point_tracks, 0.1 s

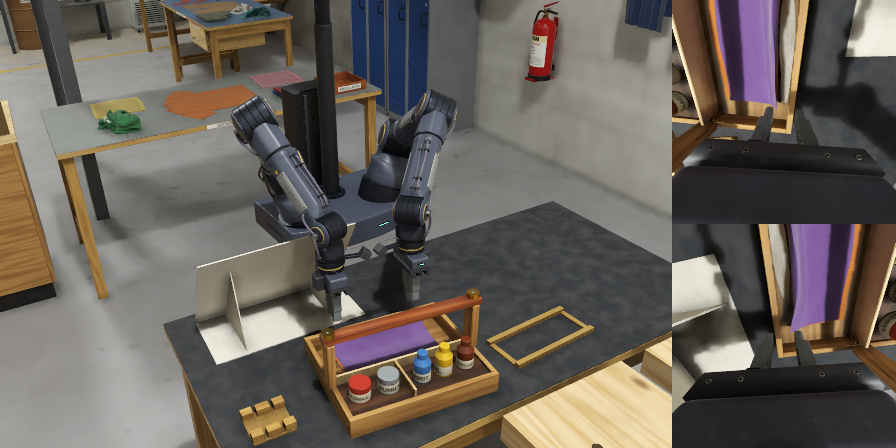R -4 215 1581, 6 90 42, 35 38 -86, 30. L 191 172 1641, 6 90 42, -35 -38 86, 30. Base. Camera 1060, -4 -88 -48
0: (330.0, 268.0, 1.530)
1: (329.7, 306.0, 1.602)
2: (336.7, 316.1, 1.560)
10: (409.8, 248.8, 1.590)
11: (406.0, 286.1, 1.662)
12: (414.9, 295.4, 1.619)
base: (0.000, 0.000, 0.000)

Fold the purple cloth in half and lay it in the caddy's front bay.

0: (329.5, 265.0, 1.525)
1: (329.3, 303.0, 1.598)
2: (336.3, 313.1, 1.555)
10: (409.8, 245.9, 1.586)
11: (405.9, 283.3, 1.659)
12: (414.8, 292.6, 1.616)
